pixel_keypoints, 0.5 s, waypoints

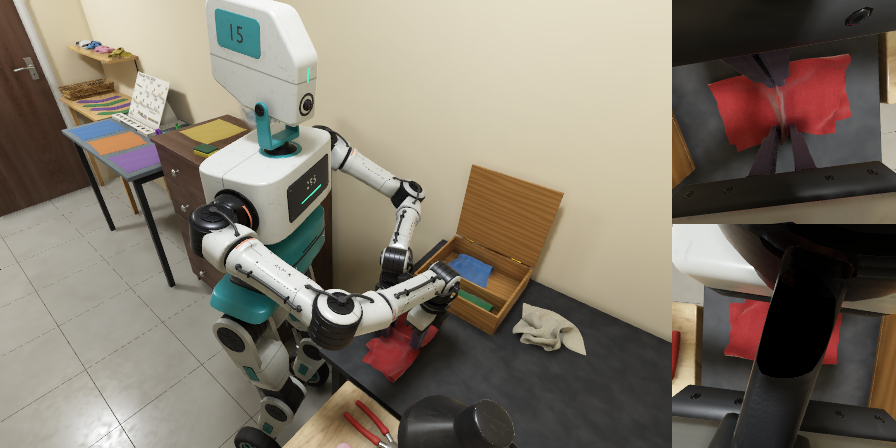R 214 317 1012, -9 76 64, 71 -40 58, 2. L 149 301 1082, 2 82 57, -71 41 -57, 21. Base. Camera 883, 0 -82 -58

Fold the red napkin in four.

R589636499577678502580673498 L554613500544666496556649504 B500500500
